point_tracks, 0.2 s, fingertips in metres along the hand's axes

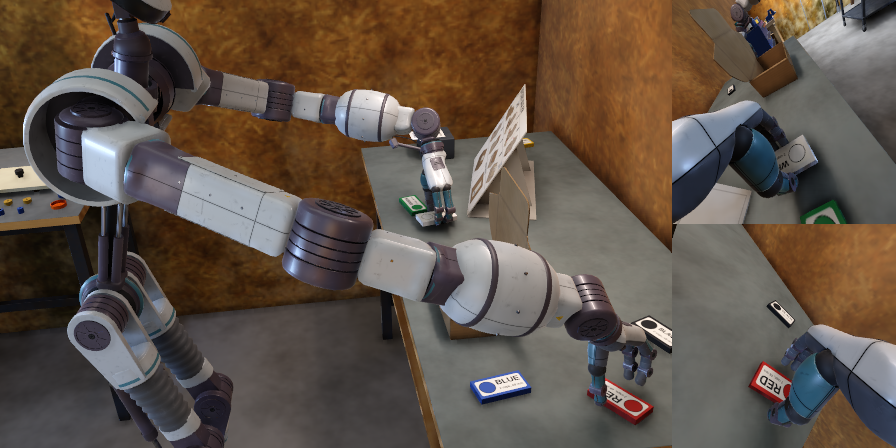R 520 296 1287, 15 92 38, 82 -33 48, 75, tips 21 10 153, 30 106 155, 5 106 155. L 281 -30 1952, 8 88 47, -27 -43 86, 48, tips 21 -22 153, 30 -90 154, 6 -91 154. Base. Camera 946, -7 -88 -47
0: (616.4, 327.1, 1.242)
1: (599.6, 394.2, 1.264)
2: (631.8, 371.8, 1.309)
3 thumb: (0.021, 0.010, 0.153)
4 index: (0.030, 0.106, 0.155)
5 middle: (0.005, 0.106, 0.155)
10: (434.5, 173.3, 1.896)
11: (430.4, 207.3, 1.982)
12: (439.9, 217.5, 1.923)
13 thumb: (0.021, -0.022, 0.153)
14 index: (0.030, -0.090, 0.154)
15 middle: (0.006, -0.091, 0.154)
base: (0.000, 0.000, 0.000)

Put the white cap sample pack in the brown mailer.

0: (616.2, 327.3, 1.242)
1: (599.4, 394.4, 1.264)
2: (631.7, 371.9, 1.310)
3 thumb: (0.021, 0.011, 0.153)
4 index: (0.029, 0.106, 0.155)
10: (434.6, 166.4, 1.887)
11: (431.4, 202.0, 1.966)
12: (438.8, 209.8, 1.920)
13 thumb: (0.022, -0.036, 0.151)
14 index: (0.030, -0.082, 0.153)
15 middle: (0.006, -0.085, 0.153)
